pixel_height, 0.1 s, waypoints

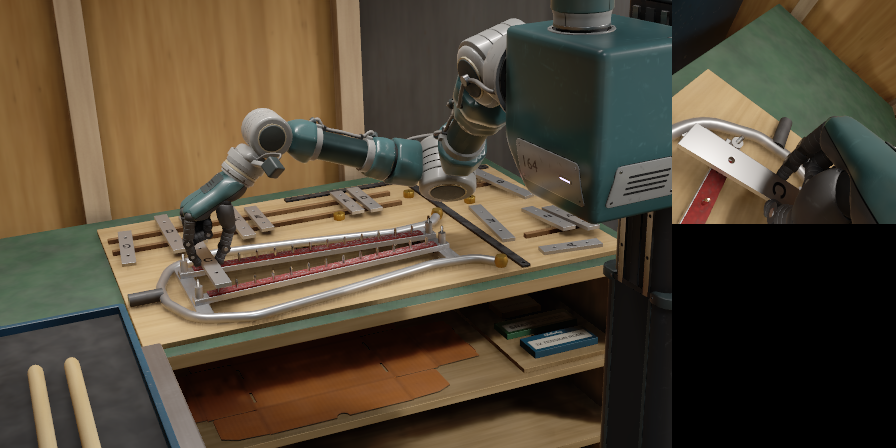R -237 623 1466, -6 100 -2, -94 -7 -34, 10, tips 15 29 124, 15 64 125, 7 45 63, -11 43 56, -22 42 51. Base. Camera 692, -2 37 93, 100 5 0

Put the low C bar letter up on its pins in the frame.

R207256070500500499490t501513496i502487496m500500500r500500500l500500500 B501500500
